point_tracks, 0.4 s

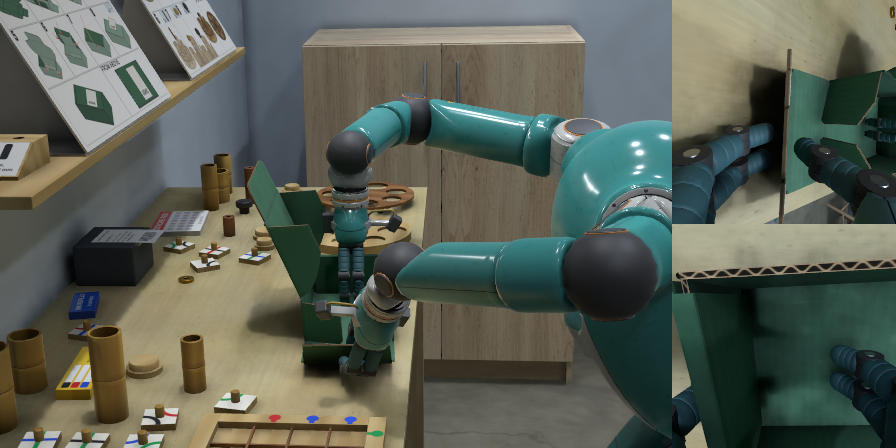R 27 108 1762, 3 95 32, -3 33 -94, 74, tips 0 -46 145, 12 44 146, -12 45 146. L 24 177 1481, -24 51 82, 1 -85 53, 16, tips 0 17 146, 12 -16 147, -12 -17 146. Base. Camera 635, -3 -96 -29
0: (349.9, 219.5, 1.723)
1: (352.0, 277.1, 1.807)
2: (350.9, 298.7, 1.718)
3: (0.000, -0.046, 0.145)
4: (0.012, 0.044, 0.146)
5: (-0.012, 0.045, 0.146)
10: (376.0, 311.6, 1.382)
11: (352.4, 337.8, 1.490)
12: (352.4, 361.1, 1.471)
13: (0.000, 0.017, 0.146)
14: (0.012, -0.016, 0.147)
15: (-0.012, -0.017, 0.146)
base: (0.000, 0.000, 0.000)

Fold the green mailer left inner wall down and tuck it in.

0: (349.9, 224.1, 1.724)
1: (352.4, 279.6, 1.811)
2: (351.4, 303.7, 1.719)
3: (0.000, -0.047, 0.145)
4: (0.012, 0.049, 0.147)
5: (-0.012, 0.049, 0.147)
10: (375.4, 311.9, 1.382)
11: (351.9, 342.3, 1.487)
12: (351.9, 356.9, 1.475)
13: (0.000, 0.009, 0.146)
14: (0.012, -0.008, 0.147)
15: (-0.012, -0.011, 0.146)
